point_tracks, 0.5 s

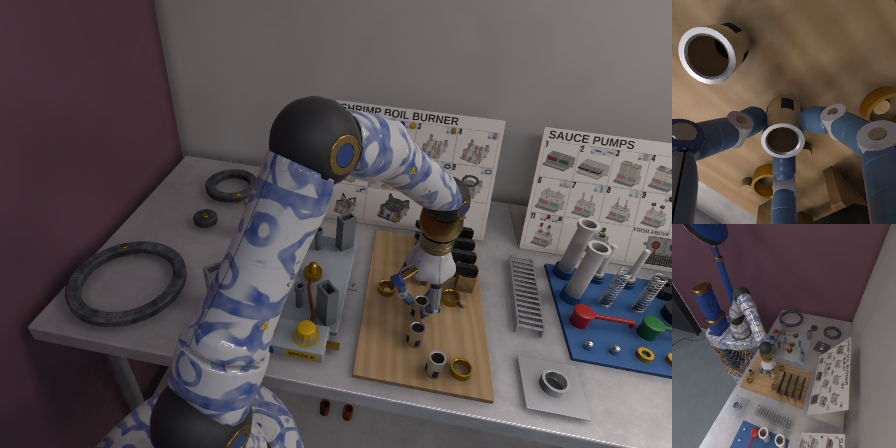R 170 155 860, -5 78 62, -17 -62 77, 28, tips 0 -22 146, 19 11 147, -19 11 147. Base. Camera 701, 6 -78 -62
0: (431.1, 256.5, 0.785)
1: (423.9, 309.9, 0.842)
2: (416.1, 291.6, 0.879)
3: (0.000, -0.022, 0.146)
4: (0.019, 0.011, 0.147)
5: (-0.019, 0.011, 0.147)
base: (0.000, 0.000, 0.000)

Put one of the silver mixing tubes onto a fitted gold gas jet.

0: (431.1, 256.5, 0.785)
1: (422.3, 306.1, 0.849)
2: (417.6, 295.1, 0.871)
3: (0.000, -0.008, 0.140)
4: (0.001, 0.000, 0.137)
5: (-0.001, 0.001, 0.137)
